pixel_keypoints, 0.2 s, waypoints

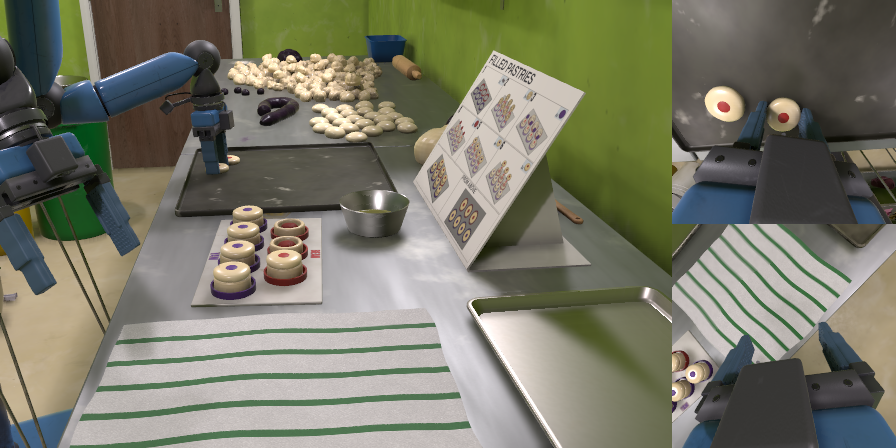R -249 34 697, 49 87 2, -53 32 -79, 94. L -255 -128 1505, 8 93 35, -18 36 -92, 48. Base. Camera 456, -1 -93 -37

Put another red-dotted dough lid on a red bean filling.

L372321497376410499385397495 B500500500
